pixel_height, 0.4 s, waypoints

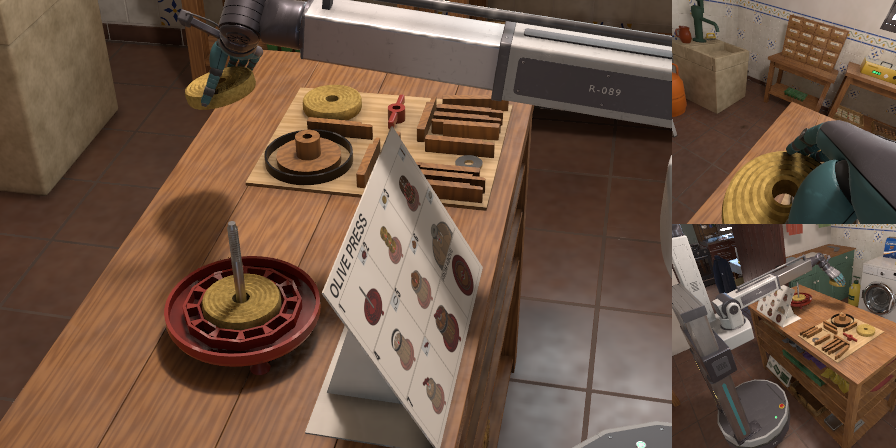R -251 881 1664, -40 91 7, 16 0 99, 93, tips 15 -15 119, 21 105 117, 3 114 119, -13 114 113, -29 102 98. Base. Camera 1137, -3 58 81, 100 5 0

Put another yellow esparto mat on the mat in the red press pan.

R215081256t496518503i499500500m502483504r501496502l500500500 B497518492
